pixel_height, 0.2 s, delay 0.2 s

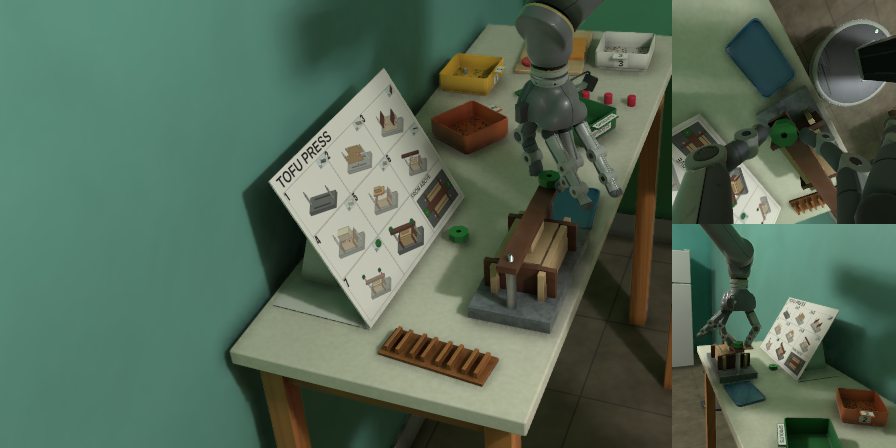R 260 869 1392, 0 100 0, 50 0 -87, 42, tips 0 -34 176, 30 125 157, 0 31 178, -30 125 157. Base. Camera 1015, -7 55 83, 99 12 0

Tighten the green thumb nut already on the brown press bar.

R549172144500524500473t500530489i500493506m500458481r500493506 B500500500
